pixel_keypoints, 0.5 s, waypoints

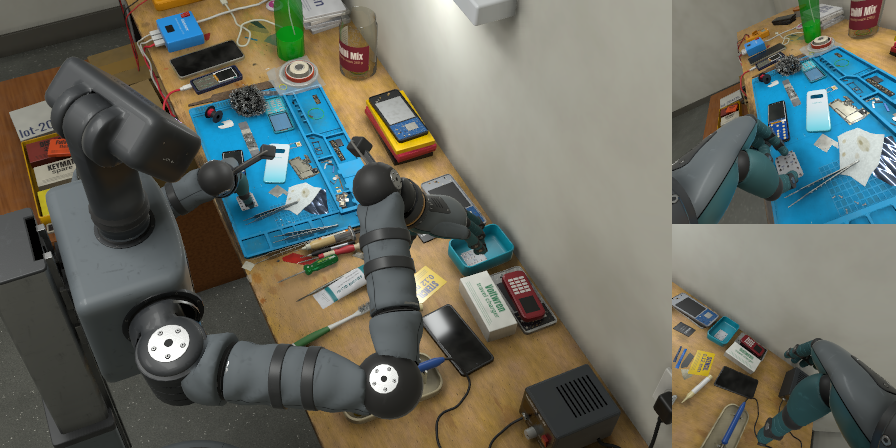R 146 36 1346, 1 65 76, 92 -30 24, 96, tips 15 -12 123, 21 106 124, 4 106 125, -13 107 122, -28 104 102. L -177 -56 1790, 30 53 79, 38 69 -61, 13, tips 15 -27 124, 15 -67 125, 7 -44 67, -10 -41 60, -22 -40 55. Camera 2121, -1 -65 -76

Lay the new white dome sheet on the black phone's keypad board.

R602454500561553500630517500 L382388509408448510406439505t500496499i500505499m500500500r500500500l500500500
